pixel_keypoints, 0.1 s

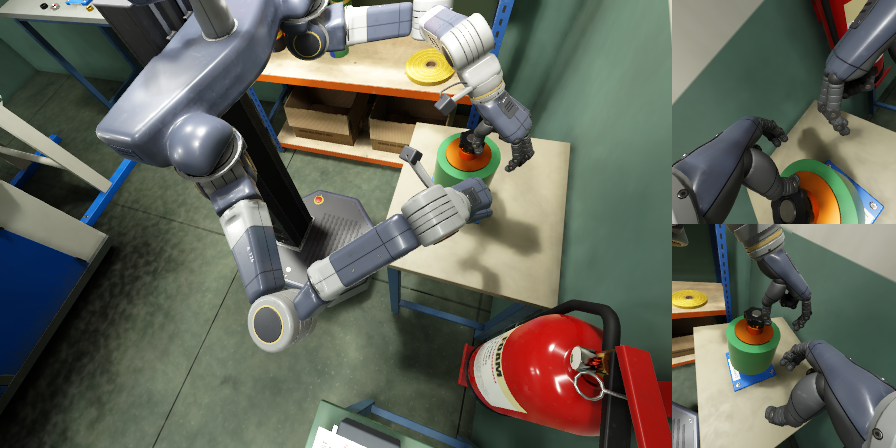R 235 -44 660, 3 15 99, 90 -44 4, 64, tips 15 7 125, 24 87 126, 6 86 126, -10 40 66, -21 39 59. L 330 -143 679, 17 44 88, -75 -52 40, 54, tips 16 -17 124, 23 -86 125, 6 -86 125, -10 -40 66, -21 -39 59. Base. Camera 835, -17 -44 -88

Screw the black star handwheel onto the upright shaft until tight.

R636444500593481500632452500t500500500i500500500m500500500r500500500l500500500 L660331515627382515663407510t504510500i500500500m500500500r500500499l500500500
